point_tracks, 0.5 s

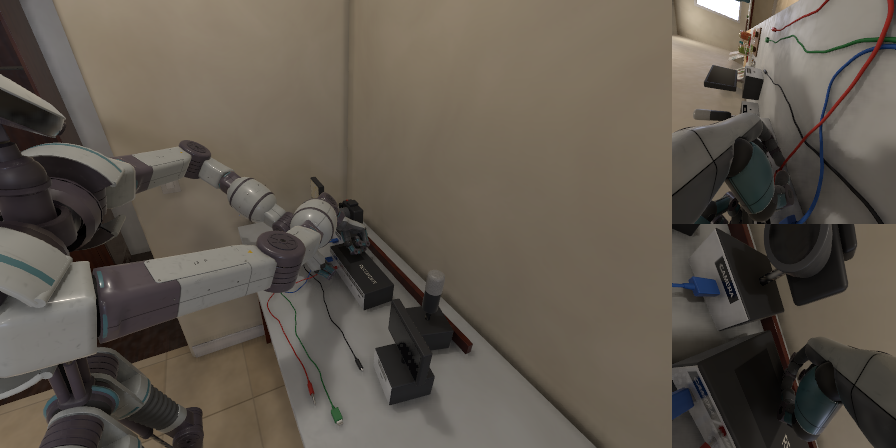R 100 122 1201, 31 95 -1, 78 -25 57, 0, tips 24 53 130, 31 67 132, 9 55 79. L -22 186 1197, 59 47 66, -43 -52 74, 0, tips 24 -43 134, 27 -73 136, 8 -55 93. Base. Camera 805, -1 -86 -51
0: (350.8, 224.9, 1.202)
1: (358.3, 254.3, 1.195)
2: (362.0, 252.8, 1.206)
3: (0.024, 0.053, 0.130)
4: (0.031, 0.067, 0.132)
5: (0.009, 0.055, 0.079)
10: (310.3, 257.9, 1.118)
11: (328.5, 268.2, 1.204)
12: (330.6, 271.3, 1.190)
13: (0.024, -0.043, 0.134)
14: (0.027, -0.073, 0.136)
15: (0.008, -0.055, 0.093)
base: (0.000, 0.000, 0.000)

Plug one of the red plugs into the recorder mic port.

0: (350.9, 226.8, 1.208)
1: (358.3, 256.1, 1.197)
2: (361.9, 254.7, 1.209)
3: (0.024, 0.049, 0.131)
4: (0.029, 0.072, 0.135)
5: (0.009, 0.055, 0.083)
10: (310.6, 257.3, 1.120)
11: (328.9, 267.6, 1.206)
12: (330.9, 270.8, 1.191)
13: (0.025, -0.053, 0.129)
14: (0.029, -0.062, 0.131)
15: (0.009, -0.054, 0.088)
